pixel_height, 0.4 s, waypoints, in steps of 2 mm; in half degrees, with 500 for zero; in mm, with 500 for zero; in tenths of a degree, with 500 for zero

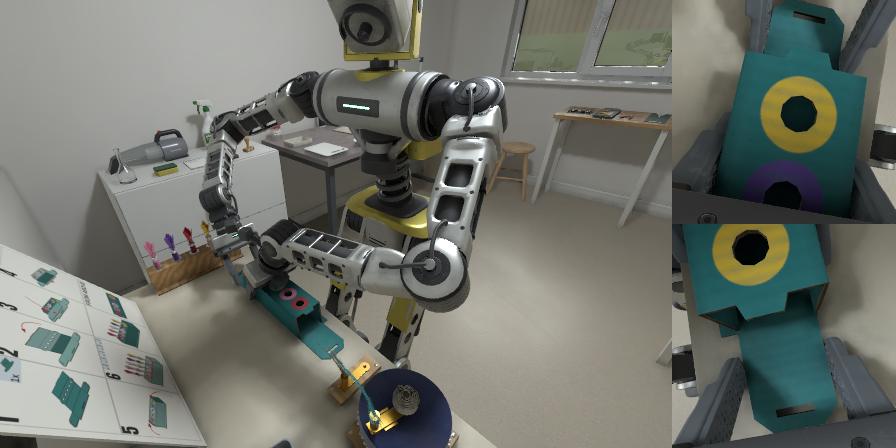R -244 499 621, 33 88 -35, -73 0 -68, 59. L -194 492 565, -37 86 36, 72 2 69, 66. Base. Camera 1294, -2 50 86, 100 4 0

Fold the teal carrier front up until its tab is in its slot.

R249274397500499500491 L263283404501500500512 B500500500
